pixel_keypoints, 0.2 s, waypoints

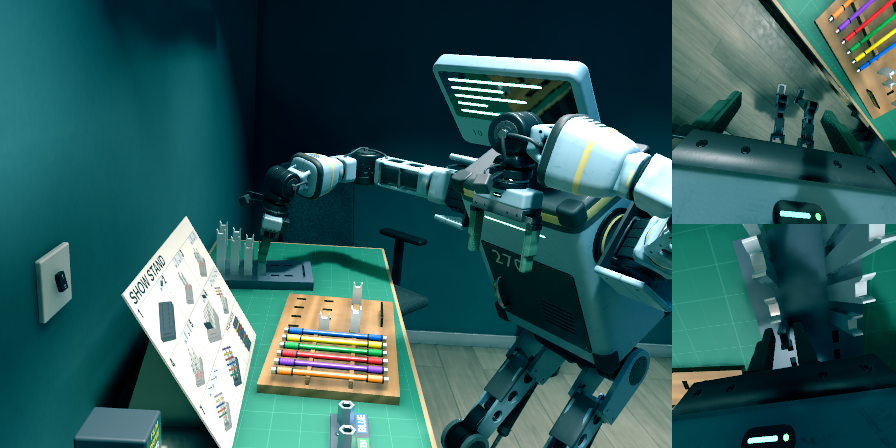R -196 85 1602, -28 93 25, -9 -28 96, 26. L 281 52 1045, -7 96 27, -52 -26 81, 110. Base. Camera 601, 6 -96 -27

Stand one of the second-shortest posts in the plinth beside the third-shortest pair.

R437472497 B500500500
